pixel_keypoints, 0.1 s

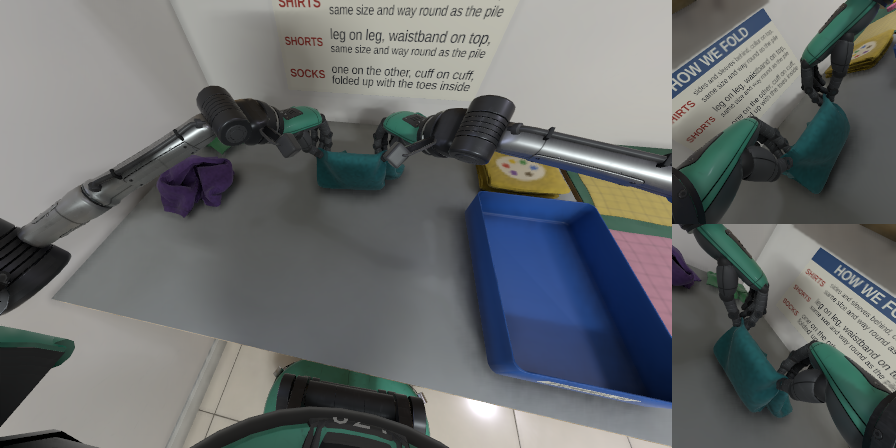R 106 -146 486, -10 29 95, -39 -89 23, 1, tips 15 48 124, 22 65 125, 4 64 127, -13 56 121, -28 59 109. L -35 -162 503, 25 33 91, -61 79 -12, 2, tips 16 -44 124, 22 -62 126, 4 -60 126, -13 -53 121, -27 -54 110. Base. Head 9 43. Camera 430, -3 -57 -82

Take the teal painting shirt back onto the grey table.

R564360522548425512544417511t504530484i499483494m501486494r500500500l500500500 L464352518480418510484410510t504469484i498519493m501512495r500499500l500500500 E499500
